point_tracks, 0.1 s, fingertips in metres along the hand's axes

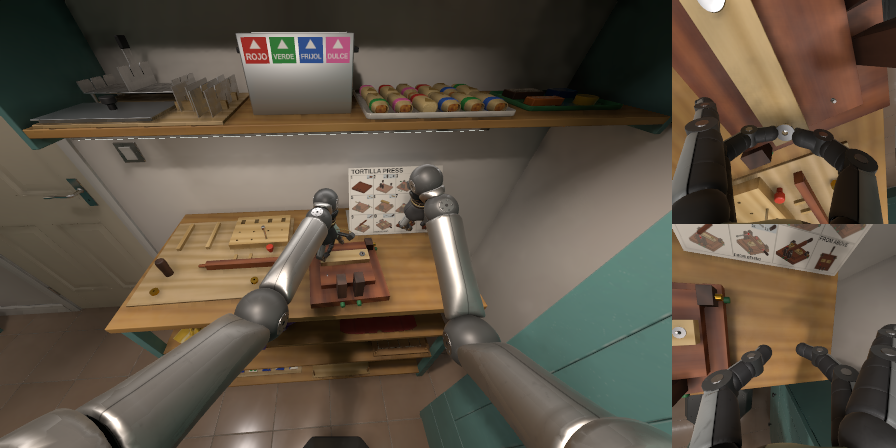R 268 4 745, 21 47 86, 94 -32 -6, 27, tips 0 -23 145, 23 101 130, 0 22 147, -23 101 131. L -30 111 819, 0 77 64, -41 58 -70, 14, tips 0 18 128, 23 -84 143, 0 -14 132, -23 -84 143. Base. Head 0 41. Camera 725, 0 -75 -66
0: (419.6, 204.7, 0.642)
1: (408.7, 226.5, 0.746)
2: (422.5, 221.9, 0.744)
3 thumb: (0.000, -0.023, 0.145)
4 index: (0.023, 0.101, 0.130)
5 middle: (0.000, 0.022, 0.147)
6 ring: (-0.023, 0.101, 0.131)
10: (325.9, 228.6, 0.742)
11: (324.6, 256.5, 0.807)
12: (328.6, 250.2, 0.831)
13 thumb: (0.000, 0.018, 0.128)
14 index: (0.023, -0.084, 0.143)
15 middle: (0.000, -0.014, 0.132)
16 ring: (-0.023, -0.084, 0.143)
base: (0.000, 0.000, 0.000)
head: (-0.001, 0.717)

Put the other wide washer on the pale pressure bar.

0: (419.6, 204.7, 0.642)
1: (408.7, 226.4, 0.746)
2: (422.4, 221.9, 0.743)
3 thumb: (0.000, -0.024, 0.145)
4 index: (0.023, 0.103, 0.129)
6 ring: (-0.023, 0.103, 0.128)
10: (325.6, 228.7, 0.742)
11: (325.2, 255.3, 0.812)
12: (327.6, 251.6, 0.826)
13 thumb: (0.000, 0.011, 0.125)
14 index: (0.023, -0.088, 0.141)
15 middle: (0.000, -0.003, 0.126)
16 ring: (-0.023, -0.088, 0.141)
